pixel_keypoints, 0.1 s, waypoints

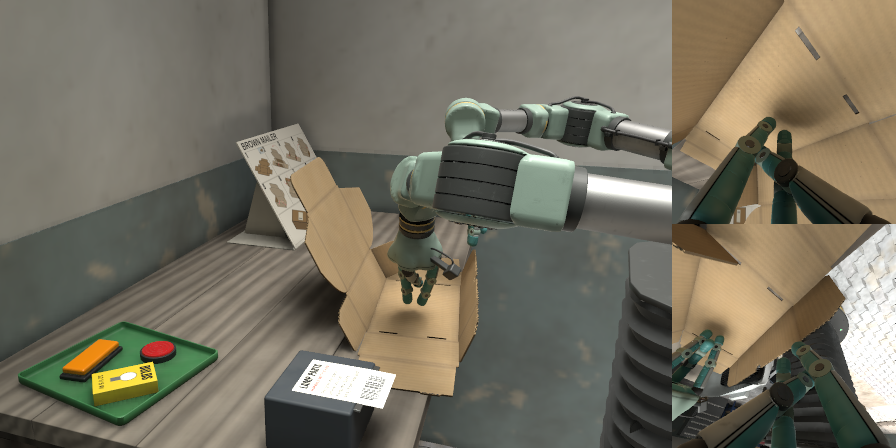R 267 23 1133, 1 100 -3, 100 -1 -3, 30, tips 0 34 130, 12 12 155, -15 8 155. L 140 135 1017, 3 84 54, -43 50 -75, 25, tips 0 -33 131, 13 -12 156, -10 -5 154. Base. Camera 1286, 0 -96 -29

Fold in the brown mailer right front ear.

R620429523613514529633513508t500501499i499499500m500501500 L578528501570621498579596503t500500500i500500500m495497501 B500500500
